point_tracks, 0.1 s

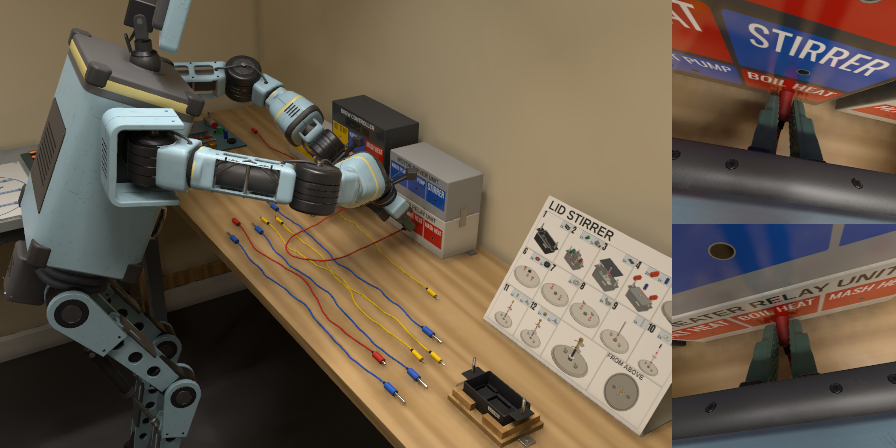R 182 1 1971, 50 55 66, 51 43 -75, 13. L 82 -77 2116, 51 58 64, 52 38 -76, 12. Base. Camera 970, 0 -88 -47
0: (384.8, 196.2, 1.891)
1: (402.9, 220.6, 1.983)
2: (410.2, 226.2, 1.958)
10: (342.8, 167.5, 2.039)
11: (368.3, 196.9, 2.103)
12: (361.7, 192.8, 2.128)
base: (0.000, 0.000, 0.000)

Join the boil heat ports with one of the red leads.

0: (384.4, 195.9, 1.890)
1: (400.7, 219.0, 1.988)
2: (411.7, 227.2, 1.952)
10: (342.1, 167.3, 2.038)
11: (369.2, 197.8, 2.096)
12: (359.4, 191.6, 2.133)
